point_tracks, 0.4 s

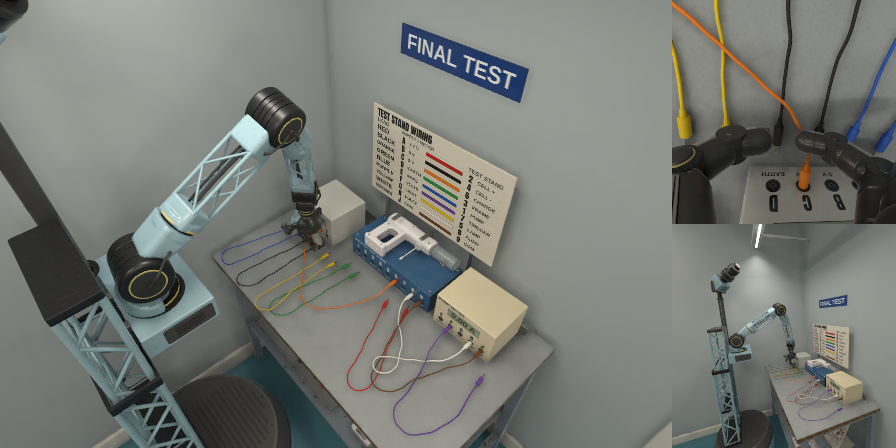R -105 72 1776, 0 66 75, -65 -57 50, 20, tips 0 -23 158, 30 124 157, 0 21 160, -30 125 157. Camera 1326, -4 -72 -69
0: (306.2, 221.0, 1.686)
1: (311.1, 244.8, 1.766)
2: (304.6, 238.6, 1.787)
3: (0.000, -0.023, 0.158)
4: (0.030, 0.124, 0.157)
5: (0.000, 0.021, 0.160)
6: (-0.030, 0.125, 0.157)

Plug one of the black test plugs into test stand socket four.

0: (306.9, 229.2, 1.716)
1: (312.0, 252.2, 1.795)
2: (305.4, 246.3, 1.815)
5: (0.000, 0.020, 0.160)
6: (-0.030, 0.125, 0.156)
